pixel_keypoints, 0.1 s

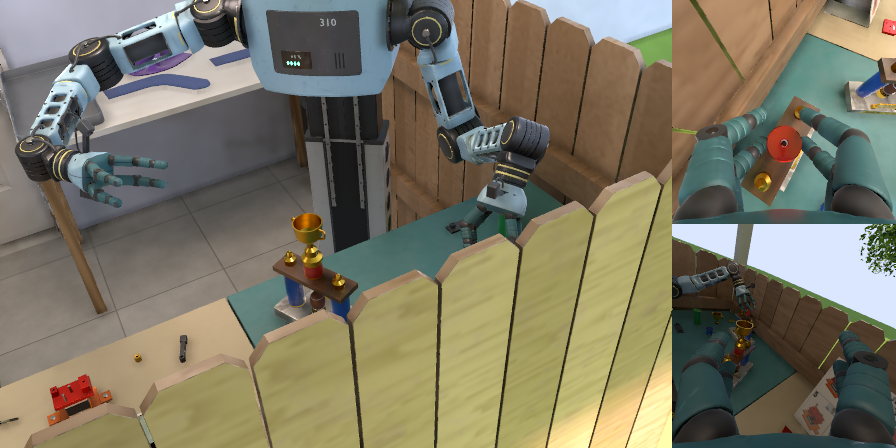R -351 -73 1175, 93 23 -29, -35 30 -89, 112, tips 19 -66 131, 19 66 131, -19 66 131, -19 -66 131. L 272 55 1211, -31 95 8, -82 -31 49, 31, tips 18 24 131, 19 -24 131, -19 -24 131, -19 24 131. Base. Camera 1035, -8 -78 -62

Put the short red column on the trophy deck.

R248417500325424500279451500 L667471517635556515657569518t500500501i500500501m500510498r500490497 B500500500
